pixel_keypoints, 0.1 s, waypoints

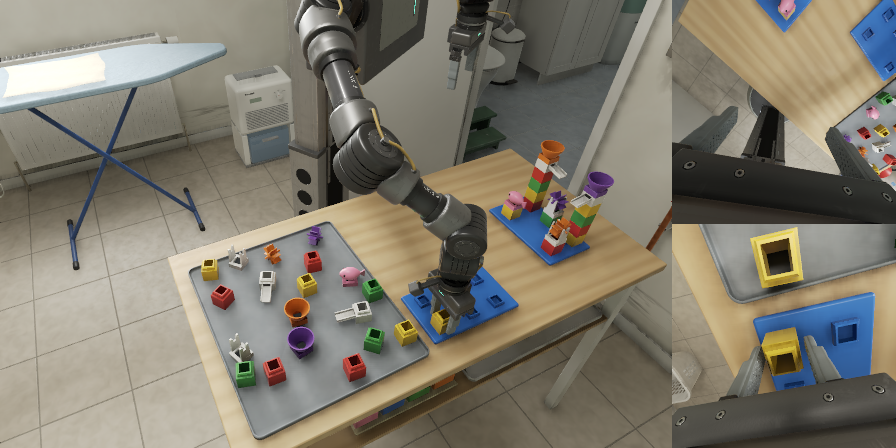R 246 219 1110, -1 74 68, -45 -60 66, 50. L 312 -373 1206, -1 74 68, -53 57 -62, 110. Base. Camera 953, 1 -74 -68

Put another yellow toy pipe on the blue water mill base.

R615581484615649485597616486 L632204500 B500500500
